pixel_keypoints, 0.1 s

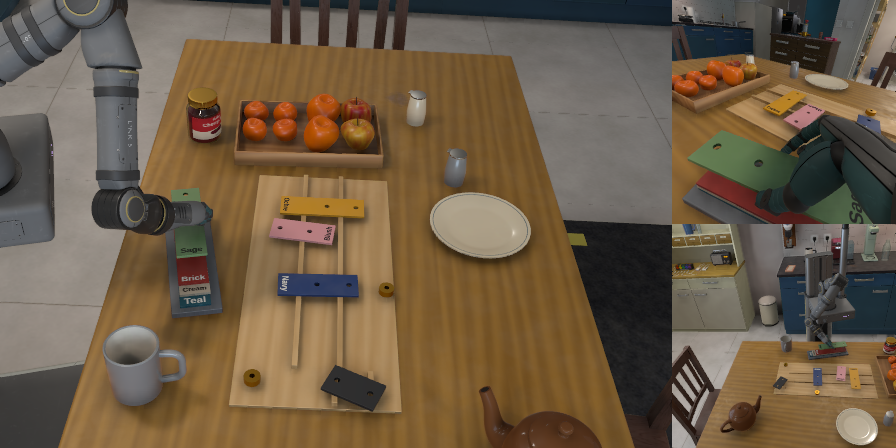R -261 -7 1469, -16 20 97, 98 -9 18, 31, tips 11 9 104, 12 68 105, 5 37 53. Base. Camera 1027, 5 -76 -64

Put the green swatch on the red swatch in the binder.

R353481508344504508363502506t501524496i503477495m500500500 B500500500
